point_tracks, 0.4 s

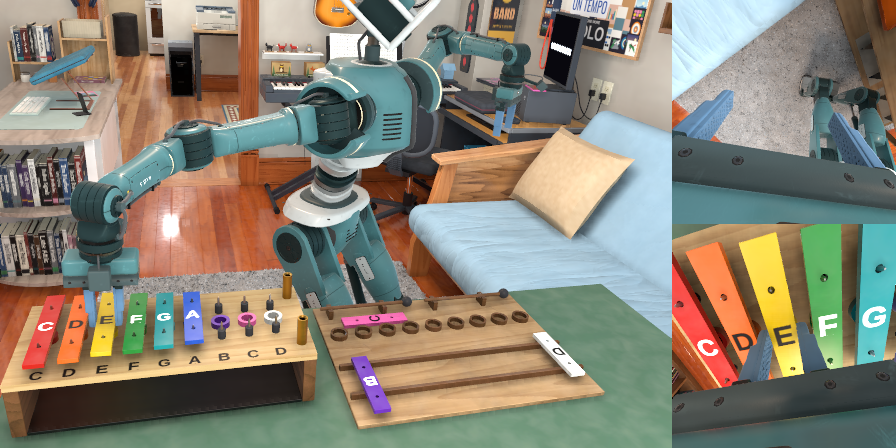R -385 157 970, -10 91 41, 96 -2 26, 29. L 490 -283 1702, -6 91 41, -51 32 -80, 110. Base. Camera 704, 6 -91 -41
0: (100.1, 253.0, 0.921)
1: (89.2, 317.4, 0.964)
2: (120.7, 315.7, 0.977)
10: (509.4, 85.6, 1.653)
11: (495.5, 131.1, 1.650)
12: (507.9, 122.6, 1.754)
base: (0.000, 0.000, 0.000)

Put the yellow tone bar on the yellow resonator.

0: (100.3, 254.6, 0.923)
1: (92.0, 318.7, 0.966)
2: (118.3, 317.3, 0.977)
